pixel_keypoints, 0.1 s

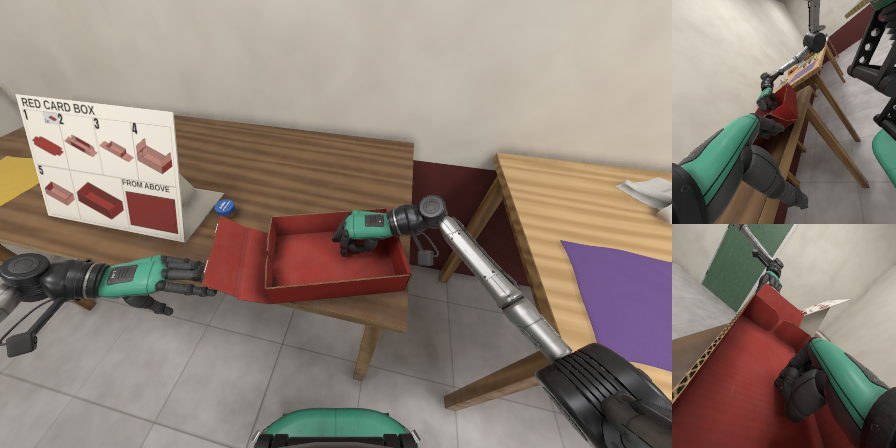R 16 66 599, -43 58 70, -90 -33 -28, 0, tips 21 44 81, 18 41 122, 6 44 74, -10 40 67, -23 38 59. L -291 151 500, 45 52 72, -87 44 22, 96, tips 15 12 123, 21 -104 125, 4 -106 125, -12 -107 121, -28 -104 102. Base. Head 0 42. Camera 1306, 0 -66 -75

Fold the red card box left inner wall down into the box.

R532500514509545512502542513t500500500i500497499m500500500r500499500l500500500 L292573498333625498376592498t500499500i500498500m500499500r500500500l500500500 B500500500 E499500
